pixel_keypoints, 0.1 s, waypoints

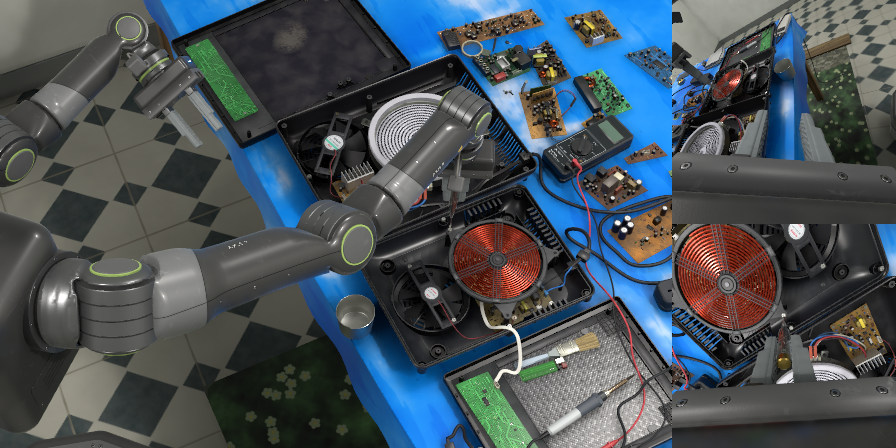R 198 -52 1871, 2 55 83, -100 -5 5, 14. L -219 -154 1879, 63 78 2, -75 61 26, 35. Camera 1699, -2 -55 -83

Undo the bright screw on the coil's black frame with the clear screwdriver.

R623388501622457500611450502 L324280500358377500381347500
